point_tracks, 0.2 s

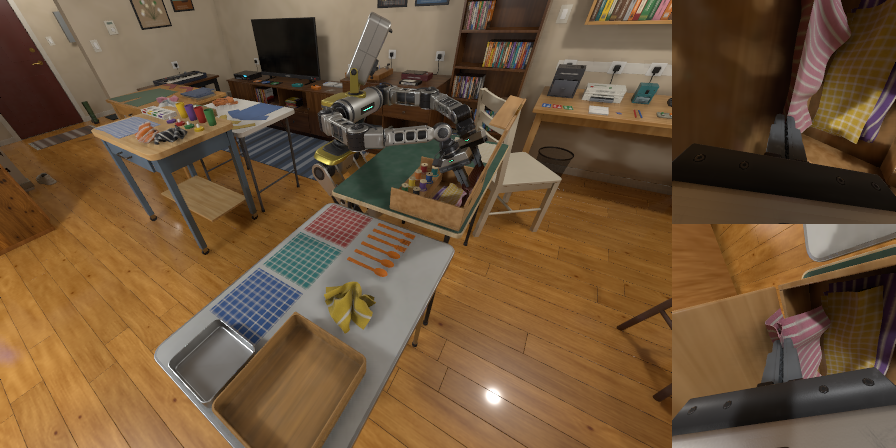R 471 -147 1019, 52 82 25, -63 17 76, 2. L 573 -241 1126, 41 90 14, -63 16 76, 2. Base. Camera 728, -7 -77 -63
0: (450.8, 153.6, 0.989)
1: (467.5, 181.8, 1.011)
2: (461.6, 183.5, 1.028)
10: (467.3, 134.7, 1.109)
11: (474.7, 163.8, 1.134)
12: (480.2, 162.0, 1.117)
base: (0.000, 0.000, 0.000)

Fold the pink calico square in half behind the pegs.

0: (451.0, 154.4, 0.990)
1: (467.7, 182.5, 1.011)
2: (461.7, 184.2, 1.028)
10: (467.5, 135.1, 1.109)
11: (475.2, 164.2, 1.134)
12: (480.2, 162.6, 1.118)
